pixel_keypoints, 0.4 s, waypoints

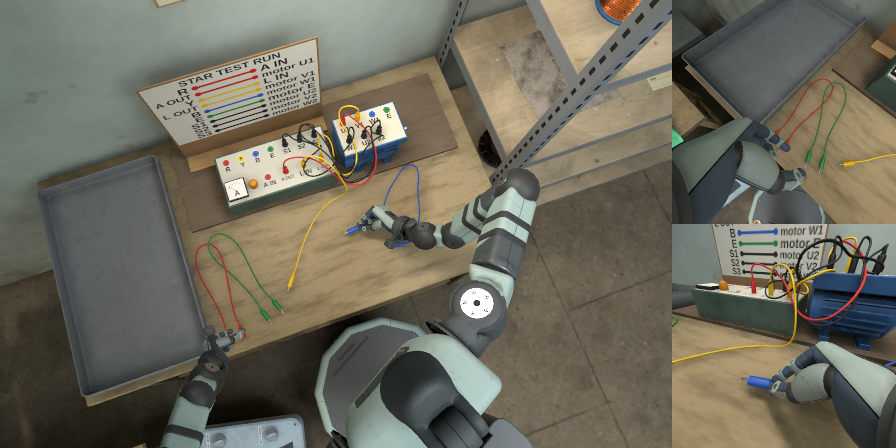R 70 4 1459, -68 36 64, -29 -93 22, 0, tips 12 33 105, 15 44 106, 5 37 55, -8 34 49. L -236 252 1232, 56 -34 76, 76 -15 -63, 17, tips 13 -19 104, 13 -60 105, 5 -37 62, -8 -34 56. Base. Camera 2268, 0 -24 -97

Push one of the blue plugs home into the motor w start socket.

R556476498525506499523496499t501511497i501491497m500500500r500500499 L360701500405659498393660502t500500500i500500500m500500500r500500500
